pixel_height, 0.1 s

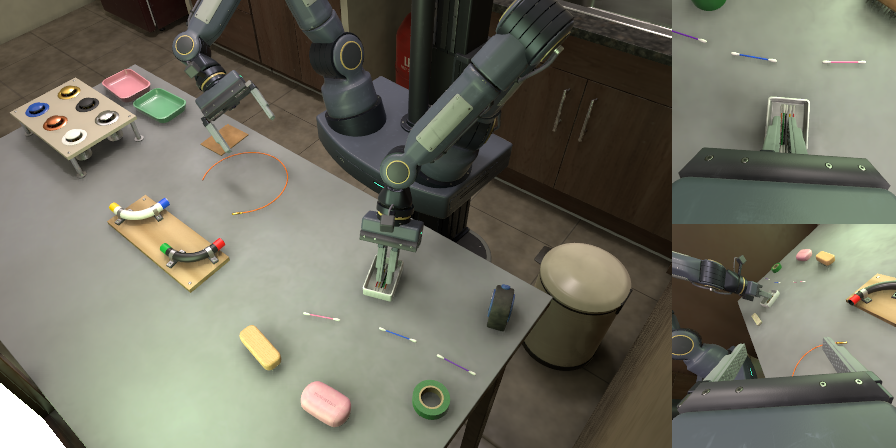R -244 736 937, 54 50 -68, -84 43 -35, 110. L 35 876 637, -16 89 -44, -94 0 34, 9. Camera 901, -5 75 66, 100 7 0

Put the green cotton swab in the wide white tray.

R247130165500500500500 L384275025500500500503
